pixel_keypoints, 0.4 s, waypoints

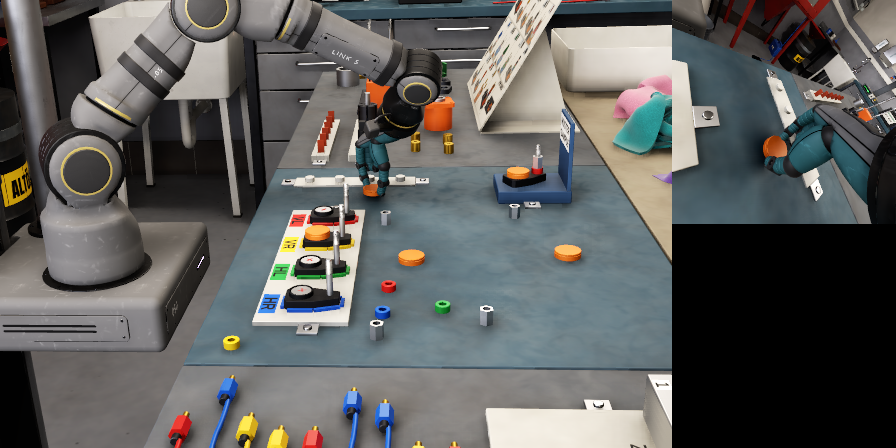R 60 -61 1391, 4 93 36, -52 -29 81, 17, tips 13 18 104, 12 59 105, 6 37 58. Base. Camera 469, -4 -93 -37

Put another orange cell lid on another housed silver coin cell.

R513285450519406455514400448t501512497i502488498m500500497 B500500500
